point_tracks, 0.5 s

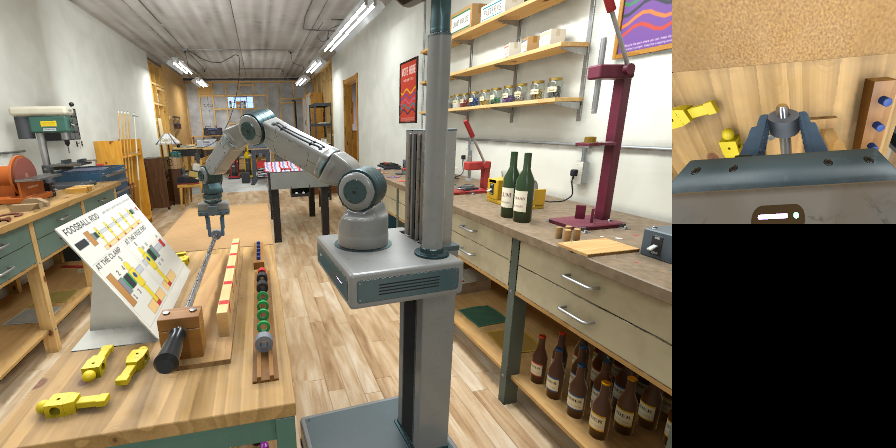R -459 34 1454, 2 97 24, 98 -7 19, 37. Base. Camera 457, -3 -97 -25
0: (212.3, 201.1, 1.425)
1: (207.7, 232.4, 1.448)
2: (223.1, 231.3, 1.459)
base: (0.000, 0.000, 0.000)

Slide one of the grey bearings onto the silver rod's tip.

0: (212.2, 201.2, 1.425)
1: (205.9, 232.6, 1.447)
2: (224.8, 231.2, 1.461)
